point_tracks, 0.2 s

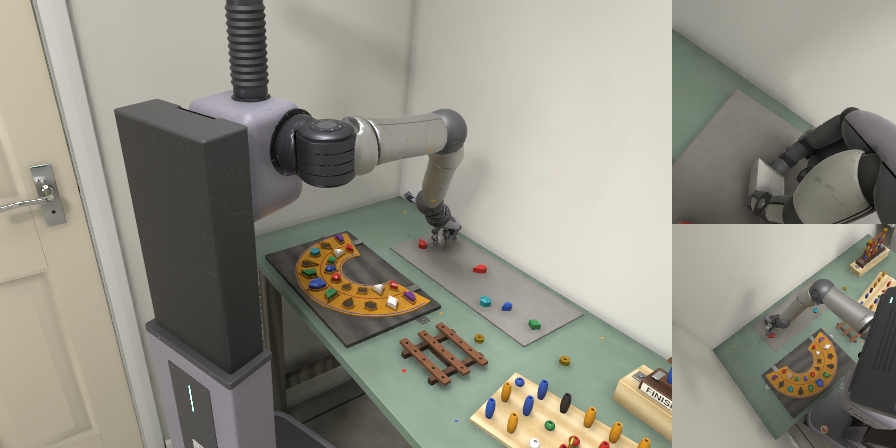R 295 44 1458, -12 73 68, 91 -20 38, 9, tips 13 24 104, 13 53 105, 5 37 59, -8 34 52. Base. Camera 1527, 1 -87 -49
0: (451.5, 206.7, 1.377)
1: (435.6, 239.6, 1.452)
2: (444.0, 237.5, 1.463)
3: (0.013, 0.024, 0.104)
4: (0.013, 0.053, 0.105)
5: (0.005, 0.037, 0.059)
6: (-0.008, 0.034, 0.052)
base: (0.000, 0.000, 0.000)

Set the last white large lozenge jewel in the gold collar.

0: (451.7, 205.7, 1.375)
1: (437.0, 238.4, 1.452)
2: (442.9, 237.0, 1.460)
3: (0.014, 0.037, 0.101)
4: (0.015, 0.041, 0.102)
5: (0.005, 0.037, 0.057)
6: (-0.008, 0.034, 0.051)
